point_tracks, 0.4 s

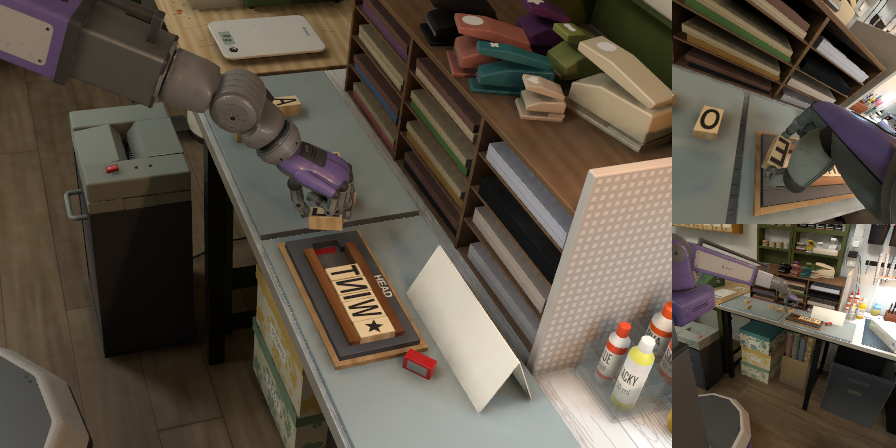R -13 -20 1297, 2 73 68, 99 6 -10, 24, tips 15 15 122, 15 76 123, 7 33 77, -8 29 70, -17 30 61. Base. Camera 1613, 8 -78 -61
0: (324.0, 145.5, 1.215)
1: (311.7, 208.7, 1.300)
2: (341.4, 210.5, 1.295)
3: (0.015, 0.015, 0.122)
4: (0.015, 0.076, 0.123)
5: (0.007, 0.033, 0.077)
6: (-0.008, 0.029, 0.070)
7: (-0.017, 0.030, 0.061)
base: (0.000, 0.000, 0.000)

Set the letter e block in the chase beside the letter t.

0: (334.1, 163.2, 1.186)
1: (325.3, 227.5, 1.268)
2: (345.0, 224.6, 1.272)
3: (0.015, 0.023, 0.121)
4: (0.016, 0.068, 0.122)
5: (0.007, 0.033, 0.076)
6: (-0.008, 0.029, 0.068)
7: (-0.016, 0.031, 0.062)
